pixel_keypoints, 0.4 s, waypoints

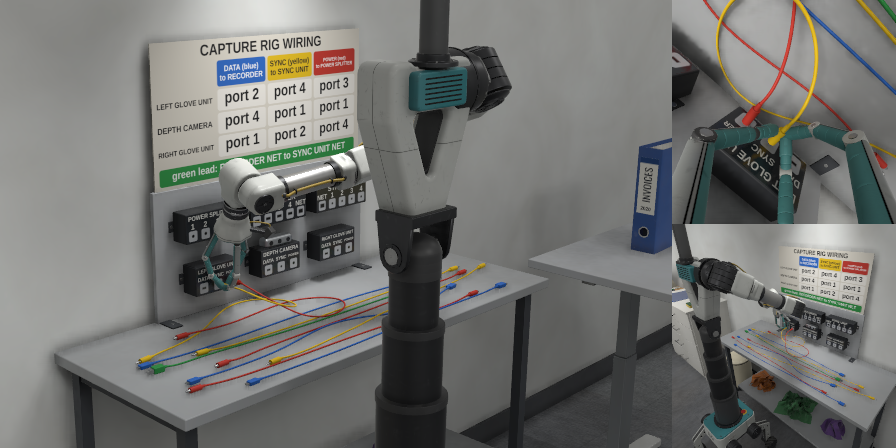R -260 143 2396, -18 82 54, -57 36 -74, 4, tips 0 -14 198, 6 4 195, -2 4 196. Base. Camera 843, 1 -97 -26

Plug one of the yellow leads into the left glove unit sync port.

R392524503391580508377593499t501526490i470483483m525477482 B500500500
